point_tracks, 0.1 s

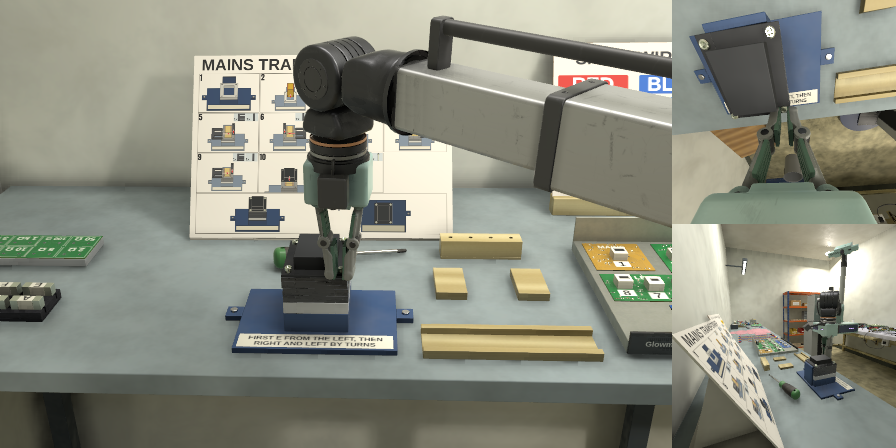R 5 48 866, 2 91 42, 99 5 -15, 8. Base. Camera 505, -2 -91 -41
0: (337.6, 168.2, 0.816)
1: (327.6, 262.7, 0.868)
2: (350.6, 264.2, 0.864)
base: (0.000, 0.000, 0.000)

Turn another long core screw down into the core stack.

0: (340.3, 168.1, 0.816)
1: (325.7, 264.8, 0.863)
2: (357.1, 262.0, 0.869)
